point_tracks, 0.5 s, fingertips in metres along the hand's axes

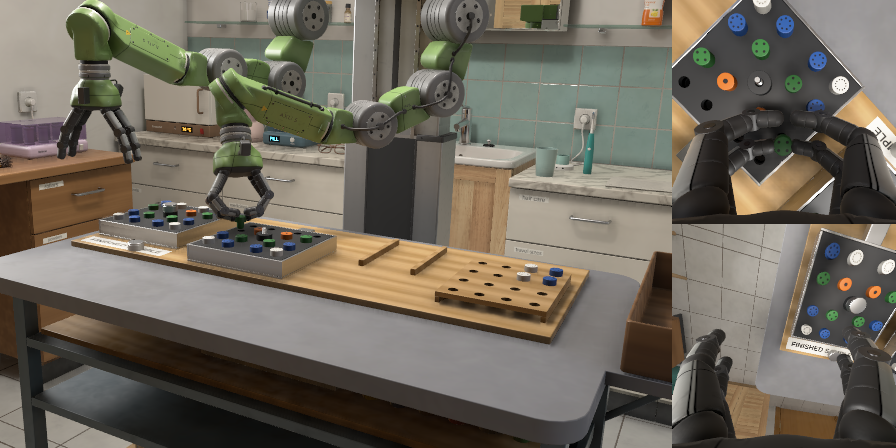R -480 -142 1428, -3 97 24, 97 8 -21, 126, tips 18 -74 147, 18 74 147, -18 74 147, -18 -74 147. L -178 -6 1337, 9 99 -13, -95 5 -30, 5, tips 18 13 128, 18 -8 127, -18 -17 130, -18 15 130. Base. Camera 390, 3 -97 -24
0: (95.0, 92.6, 1.399)
1: (66.2, 150.7, 1.443)
2: (131.2, 154.8, 1.412)
3 thumb: (0.018, -0.074, 0.147)
4 index: (0.018, 0.074, 0.147)
5 middle: (-0.018, 0.074, 0.147)
6 ring: (-0.018, -0.074, 0.147)
10: (236.5, 158.1, 1.352)
11: (234.4, 220.1, 1.333)
12: (247.7, 219.5, 1.341)
13 thumb: (0.018, 0.013, 0.128)
14 index: (0.018, -0.008, 0.127)
15 middle: (-0.018, -0.017, 0.130)
16 ring: (-0.018, 0.015, 0.130)
base: (0.000, 0.000, 0.000)

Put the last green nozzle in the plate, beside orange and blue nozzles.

0: (95.1, 92.6, 1.399)
1: (66.2, 150.6, 1.443)
2: (131.3, 154.8, 1.412)
10: (237.3, 161.6, 1.352)
11: (233.4, 223.8, 1.332)
12: (250.3, 223.0, 1.342)
13 thumb: (0.018, 0.017, 0.129)
14 index: (0.018, -0.014, 0.129)
15 middle: (-0.018, -0.014, 0.129)
16 ring: (-0.018, 0.014, 0.129)
